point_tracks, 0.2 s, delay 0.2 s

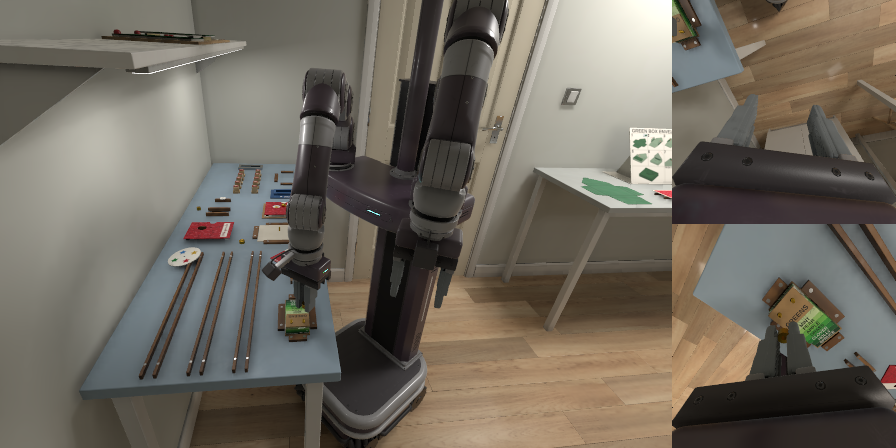R -67 173 742, -5 87 49, -85 -29 44, 14. L 137 115 571, -6 88 47, 94 21 -26, 62. Base. Camera 586, 6 -88 -48
0: (304.9, 256.5, 0.684)
1: (310.7, 304.5, 0.735)
2: (298.3, 298.4, 0.750)
10: (429.7, 229.4, 0.514)
11: (440.6, 297.4, 0.561)
12: (391.7, 284.9, 0.582)
base: (0.000, 0.000, 0.000)

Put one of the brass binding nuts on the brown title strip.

0: (305.4, 258.6, 0.686)
1: (310.4, 305.0, 0.740)
2: (299.2, 301.0, 0.749)
10: (429.8, 229.5, 0.514)
11: (440.7, 297.5, 0.560)
12: (391.7, 284.9, 0.582)
